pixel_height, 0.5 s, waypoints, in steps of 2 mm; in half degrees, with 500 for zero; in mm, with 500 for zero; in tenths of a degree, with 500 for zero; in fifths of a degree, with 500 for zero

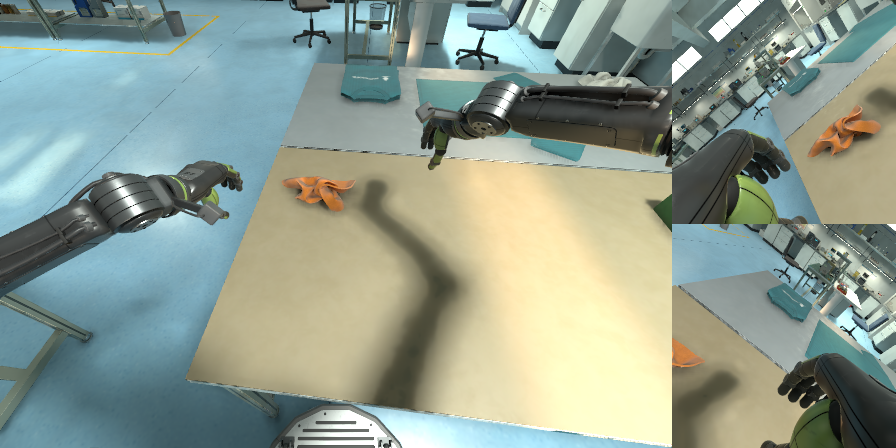R 219 402 549, -8 99 13, -1 -13 99, 50, tips 15 14 124, 21 79 125, 4 80 125, -13 80 122, -28 82 109. L -223 421 418, 8 94 33, -24 33 -91, 50, tips 15 -15 125, 21 -79 125, 4 -80 126, -13 -80 121, -27 -82 109. Base. Head 0 50. Camera 1439, 0 77 64, 100 0 0

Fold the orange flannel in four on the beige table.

R428153519500500500501t500499500i500499500m500500500r500500500 L228199509500500500501t500500500i500500500m500500500l500500500 B497494612
